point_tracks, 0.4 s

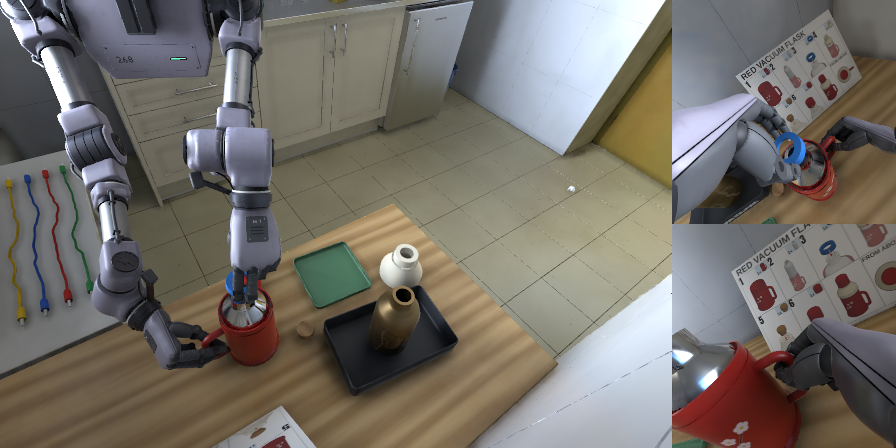R -230 239 694, 87 21 45, 16 74 -65, 0, tips 15 46 123, 21 53 126, 5 44 124, -12 43 56, -28 41 51. L -165 98 617, -24 68 69, -27 -73 62, 45, tips 15 -17 124, 23 -76 125, 5 -76 125, -12 -43 55, -28 -40 51. Base. Camera 776, 7 -67 -74
0: (149.8, 341.5, 0.639)
1: (217.8, 340.4, 0.700)
2: (217.2, 350.3, 0.687)
3: (0.015, 0.046, 0.123)
4: (0.021, 0.053, 0.126)
5: (0.005, 0.044, 0.124)
6: (-0.012, 0.043, 0.056)
7: (-0.028, 0.041, 0.051)
10: (244.5, 233.7, 0.534)
11: (237.9, 264.3, 0.637)
12: (241.9, 295.2, 0.596)
13: (0.015, -0.017, 0.124)
14: (0.023, -0.076, 0.125)
15: (0.005, -0.076, 0.125)
16: (-0.012, -0.043, 0.055)
17: (-0.028, -0.040, 0.051)
base: (0.000, 0.000, 0.000)

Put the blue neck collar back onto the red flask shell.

0: (149.6, 341.6, 0.639)
1: (217.6, 340.4, 0.700)
2: (217.0, 350.3, 0.687)
3: (0.018, 0.070, 0.111)
4: (0.020, 0.035, 0.118)
5: (0.005, 0.034, 0.117)
6: (-0.012, 0.042, 0.056)
10: (243.4, 235.5, 0.532)
11: (237.3, 269.7, 0.630)
12: (240.3, 293.6, 0.599)
13: (0.016, -0.028, 0.123)
14: (0.023, -0.070, 0.124)
15: (0.005, -0.070, 0.124)
17: (-0.027, -0.039, 0.052)
